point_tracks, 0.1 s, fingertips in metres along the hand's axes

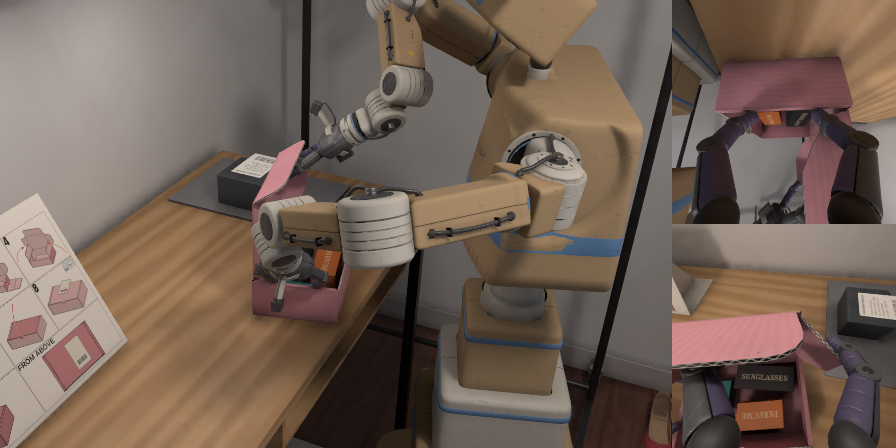R -95 -107 1593, -80 44 41, 24 -39 89, 99, tips 0 -57 146, 0 58 146. L -74 102 1459, 7 31 95, -99 -11 11, 62, tips 0 41 146, 0 -38 146. Base. Camera 897, 3 -87 -49
0: (335.7, 139.5, 1.545)
1: (278.4, 179.0, 1.540)
2: (295.7, 159.4, 1.646)
3 thumb: (0.000, -0.057, 0.146)
4 index: (0.000, 0.058, 0.146)
10: (285.5, 261.1, 1.345)
11: (272.0, 276.3, 1.463)
12: (316.2, 281.5, 1.454)
13 thumb: (0.000, 0.041, 0.146)
14 index: (0.000, -0.038, 0.146)
base: (0.000, 0.000, 0.000)

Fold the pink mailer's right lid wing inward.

0: (336.7, 140.3, 1.524)
1: (280.1, 182.0, 1.523)
2: (300.6, 165.4, 1.628)
4 index: (0.000, 0.057, 0.146)
10: (285.6, 263.7, 1.346)
11: (272.3, 279.5, 1.464)
12: (315.9, 284.3, 1.455)
13 thumb: (0.000, 0.040, 0.146)
14 index: (0.000, -0.038, 0.147)
